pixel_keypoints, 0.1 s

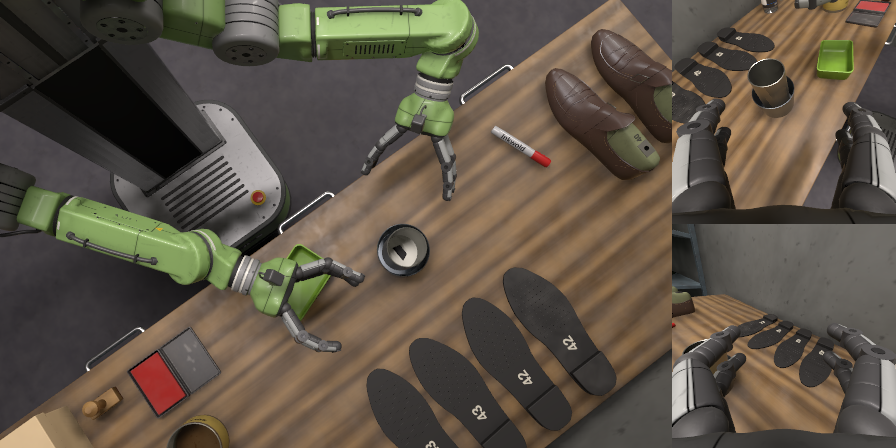R 11 140 875, 93 36 6, -32 89 -31, 97, tips 18 -57 147, 18 56 146, -18 56 146, -18 -56 147. L 129 -83 964, -18 85 50, -93 -31 21, 126, tips 18 74 147, 18 -74 147, -18 -74 147, -18 74 147. Camera 1887, 0 -13 -99

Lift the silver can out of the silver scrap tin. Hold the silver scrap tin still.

R443596516516548528516656522i500500500m500500500r500500500 L585345542532431519610456529
